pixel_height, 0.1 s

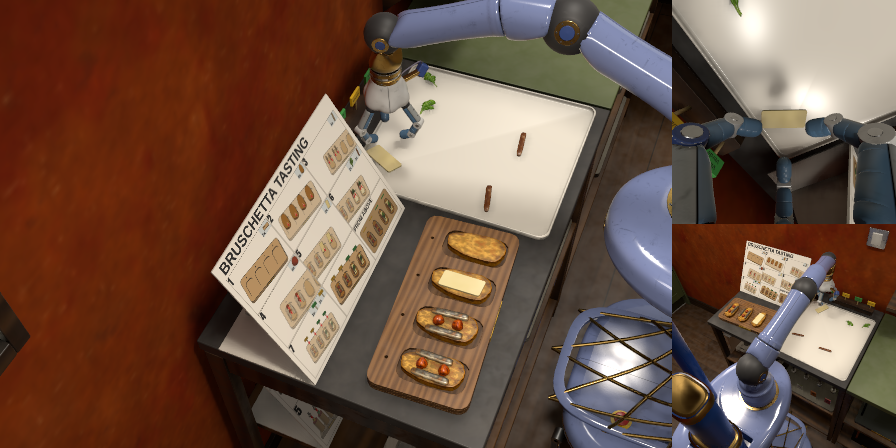R 17 1232 1204, 0 100 0, 11 0 -99, 52, tips 0 -34 135, 29 17 135, -29 17 135. Base. Camera 1309, -6 78 62, 100 7 0

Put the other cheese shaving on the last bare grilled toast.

R387131077501500500499t500501500i500500500m500500499 B500500500
